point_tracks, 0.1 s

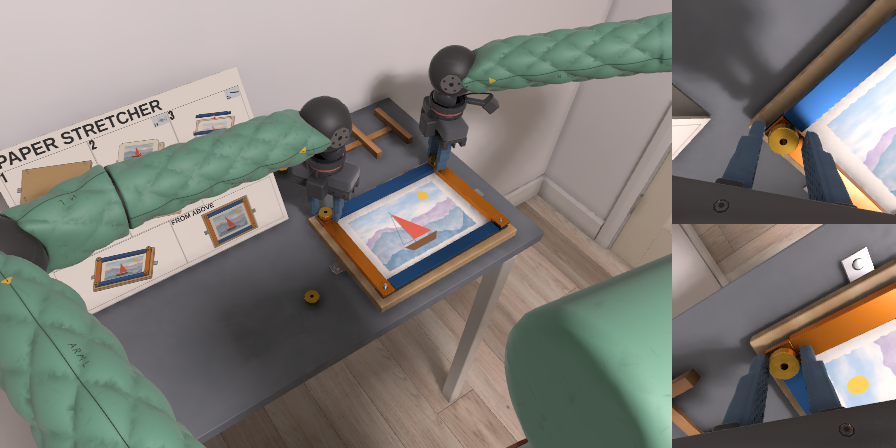R 207 -136 1159, -1 65 76, 29 73 -62, 29. L -19 -25 1061, -1 65 76, 91 31 -26, 35. Base. Camera 1640, 1 -65 -76
0: (445.0, 110.0, 1.068)
1: (431.1, 149.1, 1.174)
2: (440.7, 164.9, 1.144)
10: (324.4, 163.2, 0.969)
11: (338.3, 214.2, 1.054)
12: (311.9, 205.2, 1.068)
base: (0.000, 0.000, 0.000)

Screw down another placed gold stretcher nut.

0: (445.1, 109.4, 1.067)
1: (431.5, 147.8, 1.176)
2: (440.5, 165.4, 1.141)
10: (325.1, 162.8, 0.970)
11: (338.9, 215.2, 1.052)
12: (312.0, 204.2, 1.069)
